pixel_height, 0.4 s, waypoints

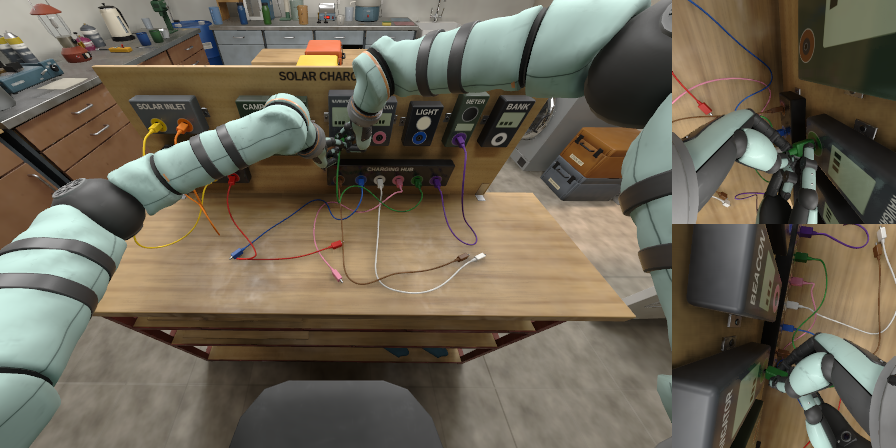R 13 282 508, -63 49 60, 48 85 -19, 0, tips 14 32 104, 14 50 105, 5 38 53. L 15 289 491, 71 12 70, 17 -99 0, 0, tips 8 -35 103, 14 -40 104, 6 -37 53. Base. Head 0 42. Camera 506, 0 76 65, 100 0 0

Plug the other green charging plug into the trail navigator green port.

R340139222500500500500t503524489i504475488m500500500 L341148214500500500511t505513501i500483501m499500507 B500500500
